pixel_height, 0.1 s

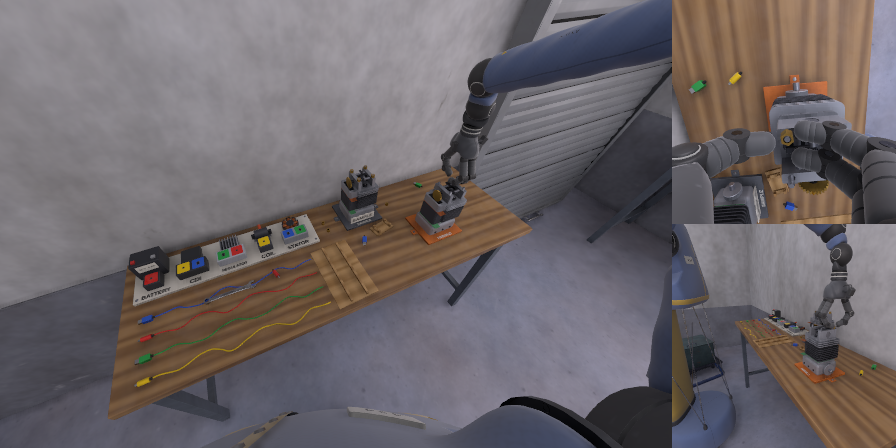R 430 582 760, 1 100 -1, 26 -1 -96, 17, tips 0 -20 159, 15 19 160, -15 19 160. Base. Head -4 47. Camera 796, 0 74 67, 100 0 0

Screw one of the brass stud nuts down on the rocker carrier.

R450177213500453500501t500500500i500500500m500500500 B500500500 E501500
